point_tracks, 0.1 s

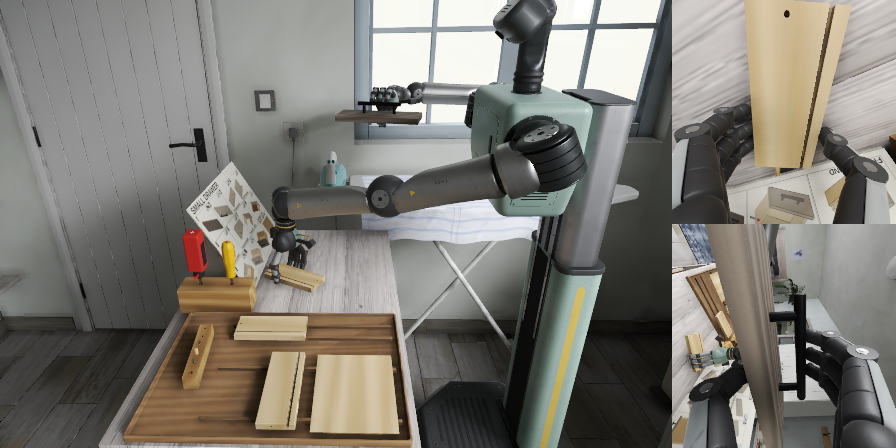R 138 -359 1432, -30 42 -85, -3 -90 -44, 47, tips 0 -35 145, 23 30 146, 0 30 146, -23 30 146. L -148 142 1373, -2 89 45, -52 37 -77, 73, tips 0 49 145, 23 -46 147, 0 -42 147, -23 -42 147. Base. Camera 725, -2 -91 -42
0: (386.7, 101.2, 1.534)
1: (378.8, 119.3, 1.447)
2: (379.1, 97.7, 1.417)
3: (0.000, -0.035, 0.145)
4: (0.023, 0.030, 0.146)
5: (0.000, 0.030, 0.146)
6: (-0.023, 0.030, 0.146)
10: (284.9, 234.8, 1.320)
11: (276.4, 277.1, 1.338)
12: (294.9, 263.2, 1.409)
13: (0.000, 0.049, 0.145)
14: (0.023, -0.046, 0.147)
15: (0.000, -0.042, 0.147)
16: (-0.023, -0.042, 0.147)
base: (0.000, 0.000, 0.000)

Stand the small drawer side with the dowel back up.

0: (386.7, 101.0, 1.534)
1: (378.8, 116.8, 1.443)
2: (379.1, 100.0, 1.420)
3: (0.000, 0.002, 0.131)
4: (0.023, 0.011, 0.141)
5: (0.000, 0.011, 0.141)
6: (-0.023, 0.010, 0.140)
10: (285.0, 235.1, 1.320)
11: (276.1, 277.5, 1.337)
12: (295.0, 263.5, 1.410)
13: (0.000, 0.050, 0.145)
14: (0.023, -0.041, 0.147)
16: (-0.023, -0.043, 0.147)
